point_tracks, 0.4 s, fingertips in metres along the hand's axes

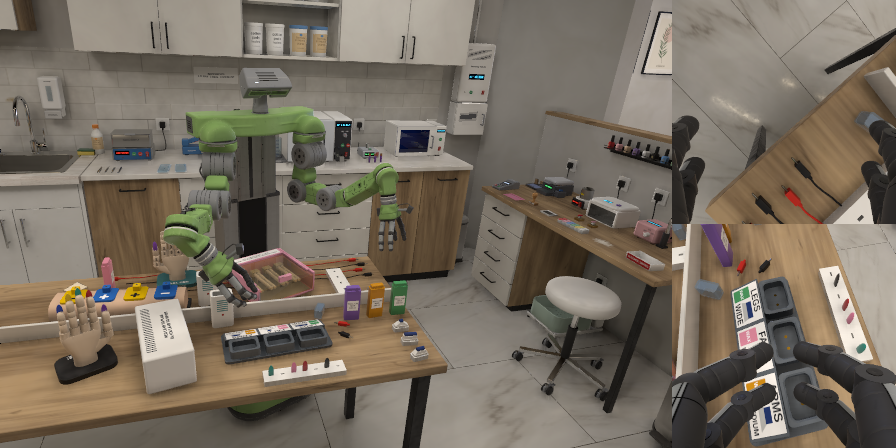R -240 195 1228, 58 71 40, 12 41 -90, 15, tips 19 -15 146, 18 15 146, -18 15 146, -18 -15 146. L 215 69 1696, 13 97 18, -45 22 -86, 126, tips 18 74 147, 18 -74 147, -18 -74 147, -18 74 147. Base. Camera 836, 5 -92 -38
0: (216.5, 264.9, 1.180)
1: (247.2, 291.1, 1.243)
2: (246.4, 298.1, 1.212)
3 thumb: (0.019, -0.015, 0.146)
4 index: (0.018, 0.015, 0.146)
5 middle: (-0.018, 0.015, 0.146)
6 ring: (-0.018, -0.015, 0.146)
10: (388.7, 210.2, 1.674)
11: (385.2, 246.6, 1.633)
12: (398.6, 236.7, 1.759)
13 thumb: (0.018, 0.074, 0.147)
14 index: (0.018, -0.074, 0.147)
15 middle: (-0.018, -0.074, 0.147)
16 ring: (-0.018, 0.074, 0.147)
base: (0.000, 0.000, 0.000)

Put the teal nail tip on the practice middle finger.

0: (217.8, 263.3, 1.183)
1: (248.2, 289.7, 1.246)
2: (247.5, 296.6, 1.215)
4 index: (0.018, 0.015, 0.147)
10: (389.2, 210.0, 1.678)
11: (385.6, 246.3, 1.636)
12: (399.0, 236.5, 1.762)
base: (0.008, -0.016, 0.020)
